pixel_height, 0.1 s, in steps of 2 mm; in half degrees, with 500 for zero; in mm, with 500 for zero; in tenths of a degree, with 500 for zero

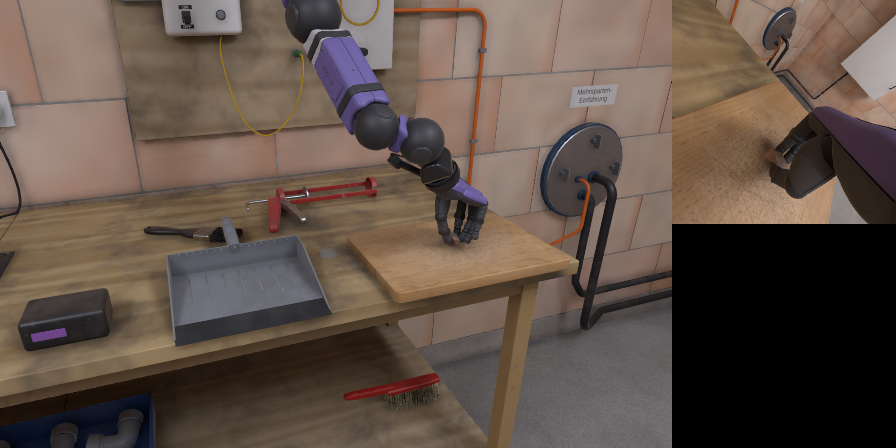R 226 399 864, 0 100 0, 84 0 55, 12, tips 15 30 122, 21 59 122, 4 56 122, -12 54 120, -28 56 107. Base. Camera 1294, -1 40 92, 100 1 0

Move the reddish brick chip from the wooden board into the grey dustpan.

R448219464500506500488t501514495i500493498m500495498r500500499l500500500 B500500500
